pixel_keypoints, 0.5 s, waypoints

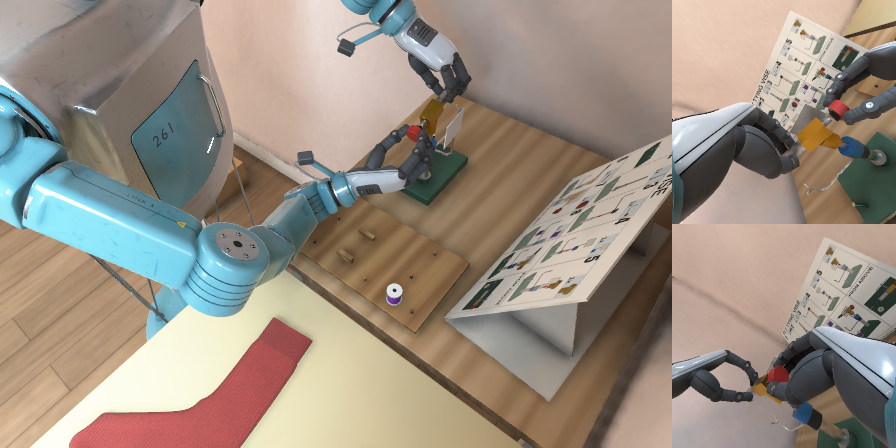R 134 -151 801, 58 -80 14, 74 45 -51, 21, tips 16 28 124, 24 63 126, 6 64 125. L 191 -231 811, 44 46 77, -67 -40 62, 12, tips 15 -32 124, 23 -59 126, 6 -59 125. Base. Camera 1507, -7 -60 -79

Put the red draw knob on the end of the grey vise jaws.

R542442503575356498587363507t501522492i498487496m500490496 L588223502604300497613304506t505482494i498511496m500507497 B500500500
